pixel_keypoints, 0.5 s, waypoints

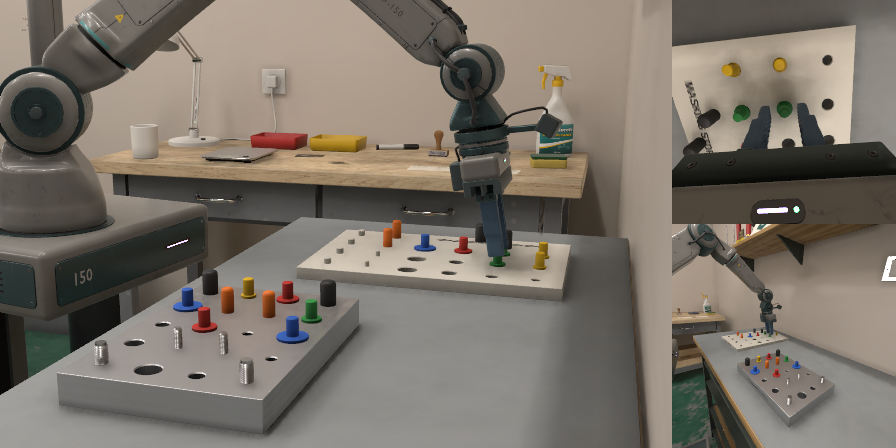R 211 25 1132, 17 97 16, -31 20 -93, 31. Camera 315, 0 -98 -22

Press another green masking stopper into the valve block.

R645407502661534502656548502
